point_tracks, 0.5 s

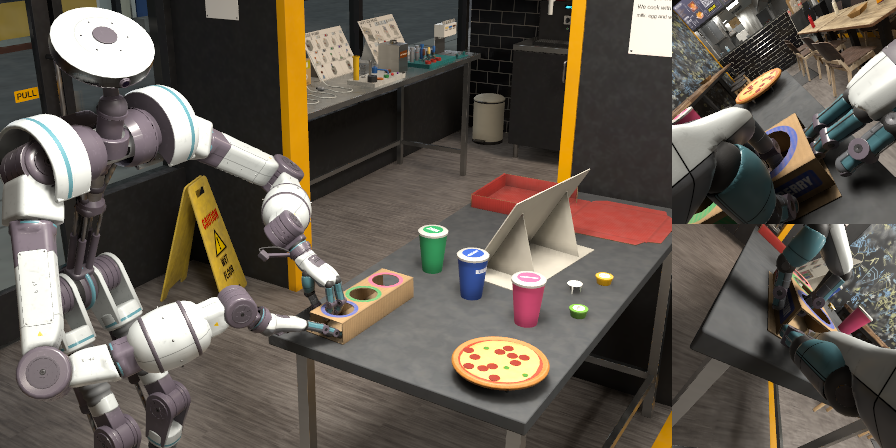R -96 349 2064, 25 91 32, 80 -38 46, 32, tips 72 128 92, 37 172 125, 7 188 128. L -24 237 2172, 15 95 28, -80 -4 59, 3, tips 22 -38 152, 30 -62 151, 6 -61 152. Base. Camera 1878, -2 -93 -37
0: (284.1, 319.8, 2.025)
1: (288.4, 366.3, 2.052)
2: (305.4, 356.8, 2.076)
3: (0.072, 0.128, 0.092)
4: (0.037, 0.172, 0.125)
5: (0.007, 0.188, 0.128)
10: (318.7, 270.4, 2.138)
11: (322.5, 312.1, 2.178)
12: (329.4, 313.1, 2.165)
13: (0.022, -0.038, 0.152)
14: (0.030, -0.062, 0.151)
15: (0.006, -0.061, 0.152)
base: (0.000, 0.000, 0.000)

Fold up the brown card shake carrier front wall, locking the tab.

0: (284.8, 314.9, 2.023)
1: (288.3, 361.7, 2.048)
2: (303.2, 354.2, 2.069)
3: (0.073, 0.128, 0.092)
4: (0.039, 0.158, 0.136)
5: (0.006, 0.189, 0.126)
10: (320.5, 269.2, 2.134)
11: (320.0, 310.4, 2.183)
12: (335.7, 312.5, 2.152)
13: (0.021, -0.029, 0.152)
14: (0.030, -0.080, 0.154)
15: (0.006, -0.081, 0.154)
